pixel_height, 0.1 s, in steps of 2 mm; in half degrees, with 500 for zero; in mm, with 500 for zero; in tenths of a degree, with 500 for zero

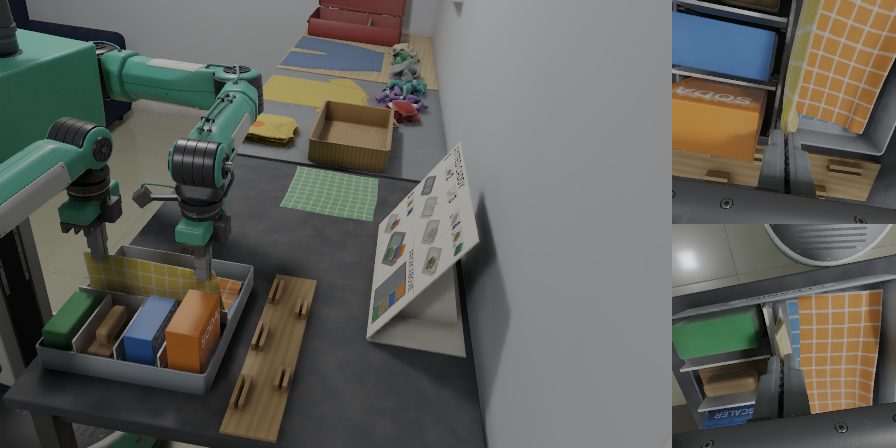R -357 577 748, 0 100 0, 13 -1 99, 2. L -169 576 718, 0 100 1, 13 -1 99, 2. Base. Camera 1523, 6 53 84, 99 -11 0

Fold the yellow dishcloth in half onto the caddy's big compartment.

R099251473500500500498 L203270474500500500498 B500500500
